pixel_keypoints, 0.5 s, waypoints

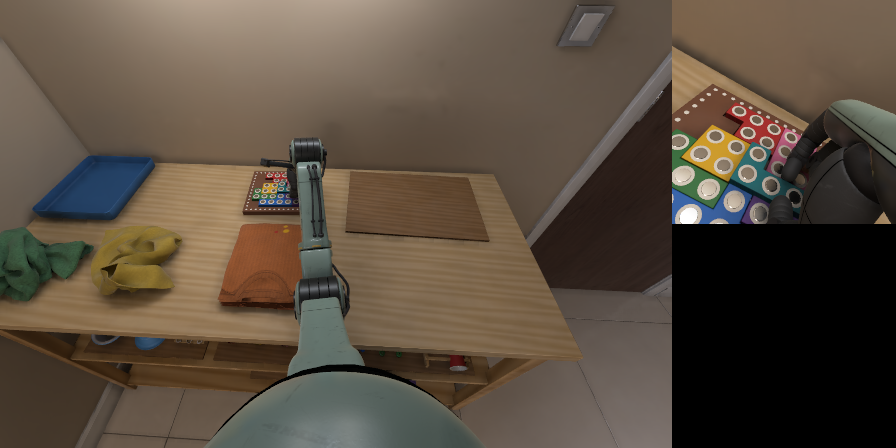R -136 -110 922, -21 66 72, 0 -74 67, 9, tips 22 36 129, 24 74 131, 8 54 75, -13 51 67. Base. Camera 644, 0 -66 -75

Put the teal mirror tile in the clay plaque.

R461404503457452506458446499t502515493i502485492m500500500r500500500 B500500501
